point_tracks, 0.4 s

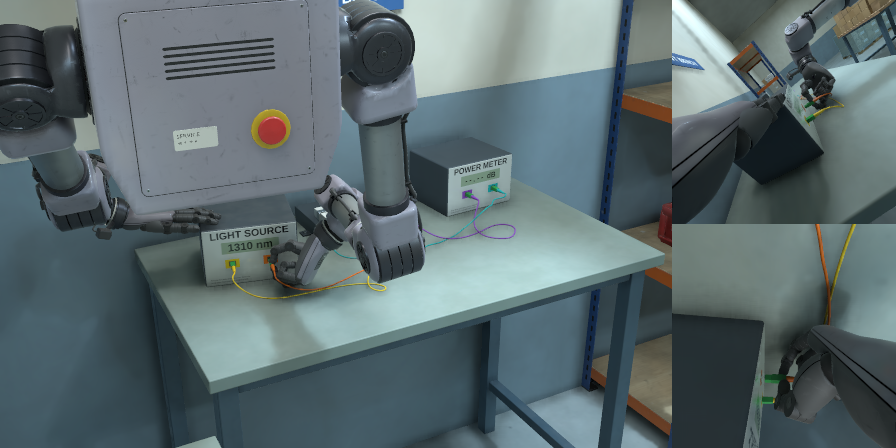R -138 88 1659, -96 4 28, 6 99 8, 0, tips 15 35 108, 21 54 110, 5 45 63, -12 43 57, -28 40 51. L -328 58 1672, 40 76 50, -85 52 -11, 29, tips 56 -104 74, 30 -143 97, 5 -153 102, -20 -145 97, -44 -122 85. Base. Camera 789, -3 -92 -40
0: (323.5, 263.8, 1.625)
1: (267.7, 260.5, 1.658)
2: (268.4, 270.1, 1.660)
3: (0.015, 0.035, 0.108)
4: (0.021, 0.054, 0.110)
5: (0.005, 0.045, 0.063)
6: (-0.012, 0.043, 0.057)
7: (-0.028, 0.040, 0.051)
10: (147.8, 206.1, 1.612)
11: (167.6, 256.9, 1.670)
12: (188.0, 244.5, 1.675)
13: (0.056, -0.104, 0.074)
14: (0.030, -0.143, 0.097)
15: (0.005, -0.153, 0.102)
16: (-0.020, -0.145, 0.097)
17: (-0.044, -0.122, 0.085)
base: (0.000, 0.000, 0.000)

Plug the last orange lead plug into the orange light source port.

0: (322.8, 263.7, 1.630)
1: (267.4, 260.3, 1.664)
2: (268.0, 270.0, 1.665)
3: (0.017, 0.040, 0.106)
4: (0.021, 0.049, 0.107)
5: (0.005, 0.044, 0.063)
6: (-0.012, 0.043, 0.056)
7: (-0.027, 0.039, 0.051)
10: (150.6, 212.6, 1.614)
11: (169.0, 263.3, 1.669)
12: (184.0, 255.6, 1.675)
13: (0.055, -0.104, 0.074)
14: (0.027, -0.127, 0.112)
15: (0.005, -0.135, 0.118)
16: (-0.020, -0.142, 0.101)
